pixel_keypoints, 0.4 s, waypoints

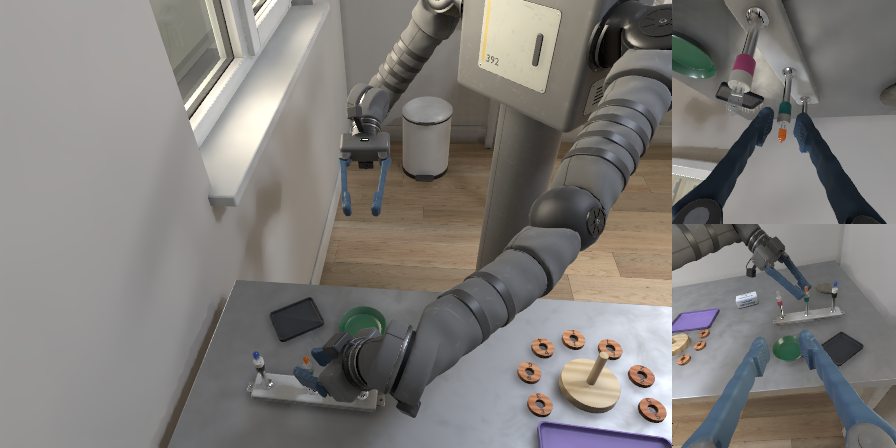R 49 -34 919, -8 89 -45, -99 -1 15, 38. L -37 229 769, -47 27 84, -63 56 -53, 27. Camera 1583, -9 -74 -67

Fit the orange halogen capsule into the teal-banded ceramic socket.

R528396500 L527695428476716437496684439
